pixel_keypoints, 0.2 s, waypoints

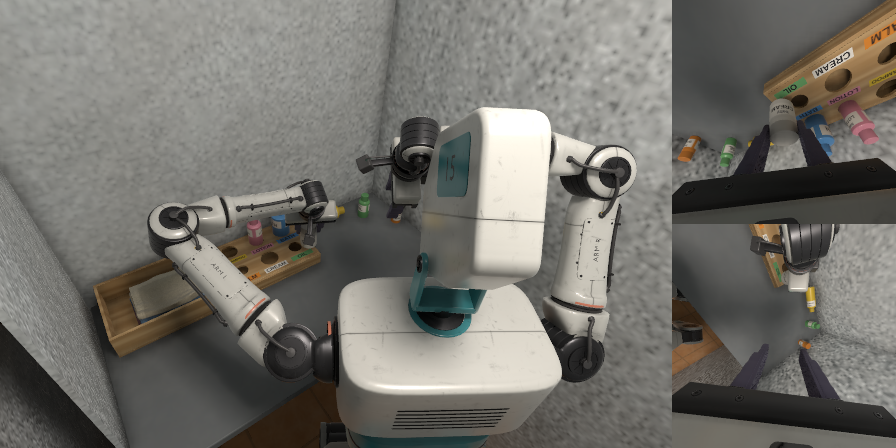R 127 -54 871, -3 32 95, 1 -95 32, 57. L -80 12 1116, -10 28 95, -99 7 -13, 47. Base. Camera 1666, 4 -75 -66

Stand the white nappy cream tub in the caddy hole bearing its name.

R565429499555487499554440500 L459492484446513483466509486 B500500499
